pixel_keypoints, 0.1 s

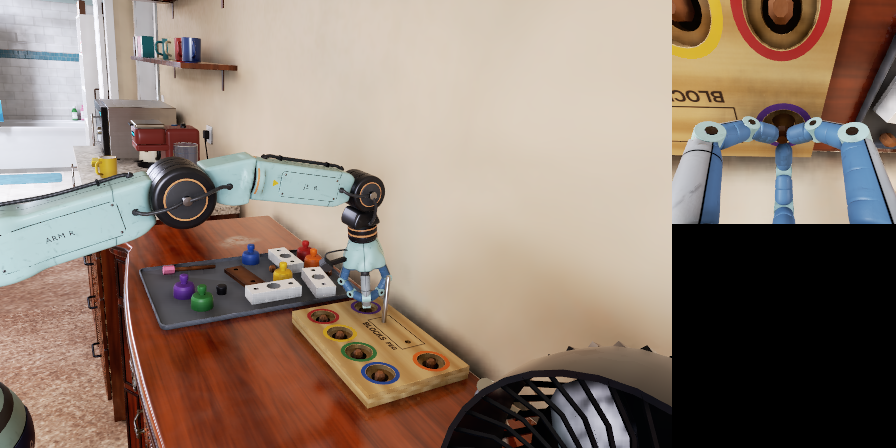R 64 167 1090, 6 93 36, 1 -37 93, 12, tips 0 -15 132, 11 6 132, -12 7 132. Base. Camera 1480, 6 -95 -30

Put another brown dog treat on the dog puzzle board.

R526547504529626509528619499t500504497i494497496m506496496 B500500500
